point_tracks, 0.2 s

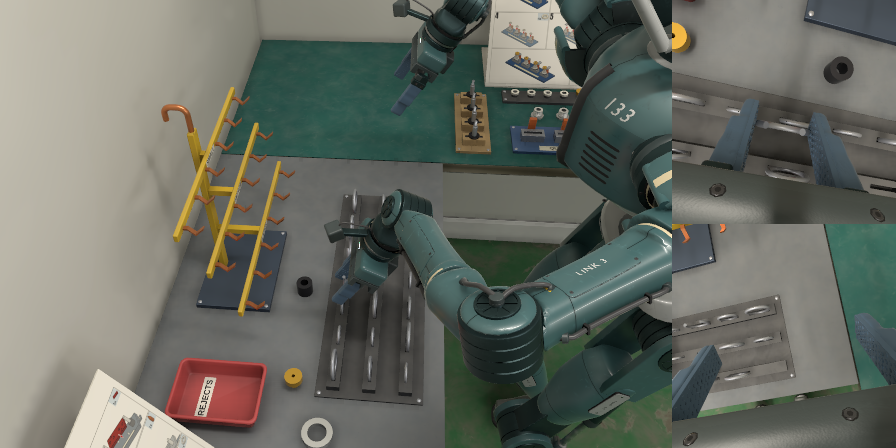R 122 -255 1224, -47 58 67, 11 -71 69, 110. L 10 105 1100, -46 58 68, 10 -72 69, 41. Base. Camera 969, -4 -70 -72
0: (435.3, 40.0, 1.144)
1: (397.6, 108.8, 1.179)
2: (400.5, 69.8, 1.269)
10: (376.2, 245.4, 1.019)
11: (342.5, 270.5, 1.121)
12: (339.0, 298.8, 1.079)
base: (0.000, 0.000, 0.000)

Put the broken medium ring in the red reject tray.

0: (435.1, 40.0, 1.144)
1: (397.6, 108.9, 1.179)
2: (400.5, 69.7, 1.269)
10: (362.3, 269.5, 0.986)
11: (328.6, 294.8, 1.085)
12: (325.0, 321.7, 1.047)
